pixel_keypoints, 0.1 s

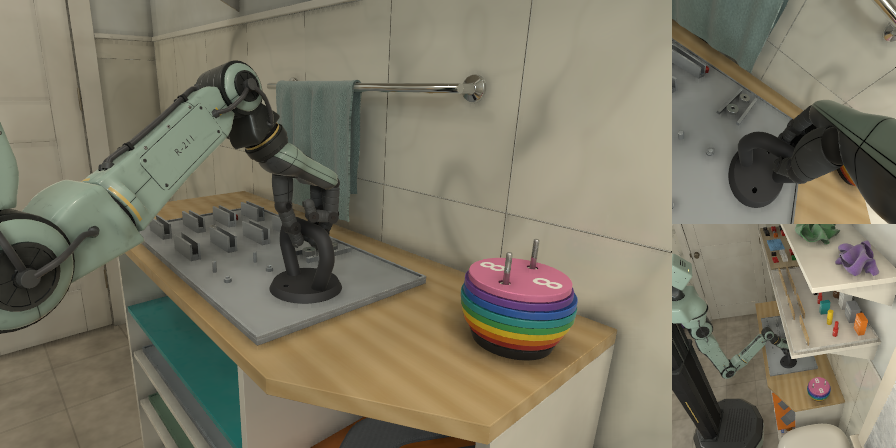R -55 19 762, -1 96 29, 83 -15 53, 5, tips 20 46 149, 31 71 150, 8 70 150, -13 48 80. Base. Camera 345, 1 -96 -29

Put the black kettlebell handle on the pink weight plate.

R466402497461510499472507496t504533484i497482493m499483491r500500497 B500500500
